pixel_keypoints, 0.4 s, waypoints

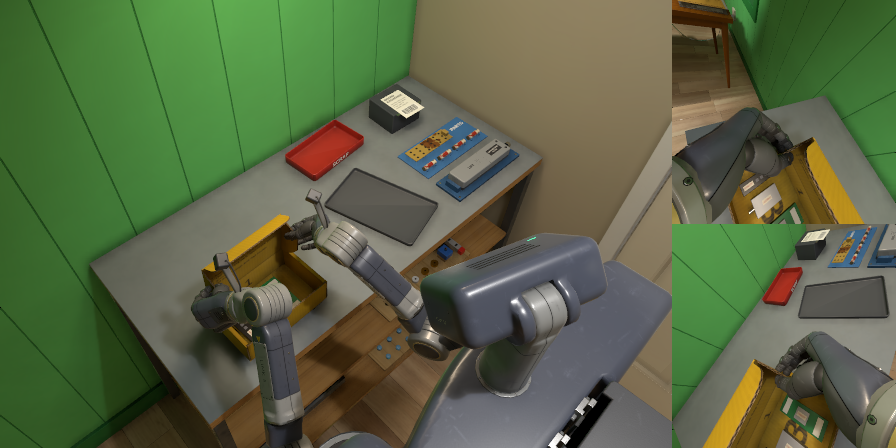R -101 22 1251, -79 22 58, 45 -43 78, 2, tips 14 39 124, 21 55 125, 4 58 126, -13 56 122, -27 52 109. L -258 139 1156, -17 -25 95, 84 -54 1, 2, tips 14 -37 124, 21 -53 125, 4 -55 125, -13 -54 123, -28 -51 109. Base. Camera 1147, -1 -64 -77

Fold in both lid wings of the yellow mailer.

R507528509460538505463533501t504514495i500497498m500487495r501495498l500500500 L392663514393613508387619508t506483494i500505498m500510495r502509496l500500500 B500500500
